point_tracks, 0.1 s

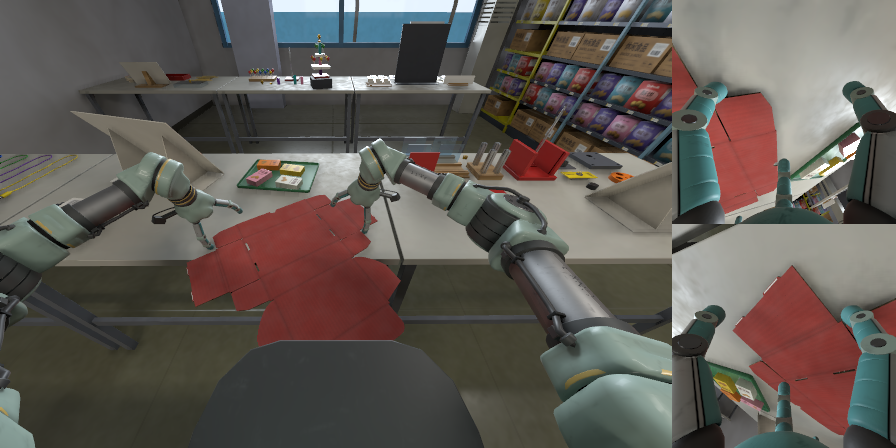R 67 -48 735, -13 43 89, -67 63 -40, 139, tips 0 -78 147, 67 38 147, -67 39 147. L -373 -5 689, -1 41 91, -88 -44 18, 139, tips 0 78 147, 66 -38 147, -68 -39 146. Base. Head 0 42. Camera 507, 0 -74 -68
0: (364.3, 187.7, 0.628)
1: (370.1, 194.4, 0.767)
2: (339.4, 223.8, 0.704)
3: (0.000, -0.078, 0.147)
4: (0.067, 0.038, 0.147)
5: (-0.067, 0.039, 0.147)
10: (191.5, 201.9, 0.579)
11: (194.0, 210.3, 0.703)
12: (234.5, 232.8, 0.674)
13: (0.000, 0.078, 0.147)
14: (0.066, -0.038, 0.147)
15: (-0.068, -0.039, 0.146)
base: (0.000, 0.000, 0.000)
head: (0.000, 0.742)

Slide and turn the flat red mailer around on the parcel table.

0: (363.5, 189.0, 0.631)
1: (369.2, 194.8, 0.770)
2: (338.3, 224.4, 0.708)
4: (0.067, 0.039, 0.147)
10: (193.6, 203.6, 0.581)
11: (195.5, 211.0, 0.706)
12: (236.6, 233.8, 0.677)
13: (0.000, 0.078, 0.146)
14: (0.068, -0.041, 0.146)
15: (-0.067, -0.039, 0.146)
